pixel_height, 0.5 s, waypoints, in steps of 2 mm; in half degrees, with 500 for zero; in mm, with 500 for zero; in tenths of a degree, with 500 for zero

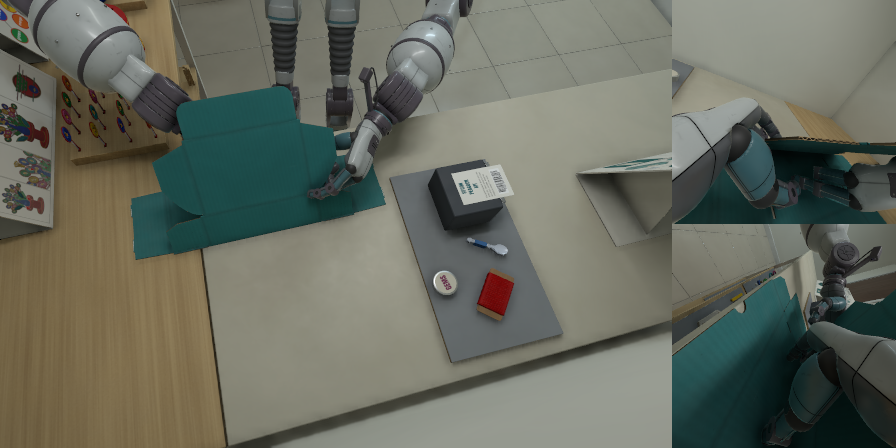R -155 794 418, 17 76 -62, 97 -2 25, 78, tips 20 -10 151, 22 121 155, 9 55 93. L -24 745 440, -88 44 -19, -18 8 98, 45, tips 22 -14 150, 21 -103 151, 9 -55 93. Base. Camera 1633, 4 92 40, 100 -4 0

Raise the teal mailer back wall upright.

R252196414501500501485t506502501i505497501m500500501 L307172430495501493488t499501500i500505500m499501500
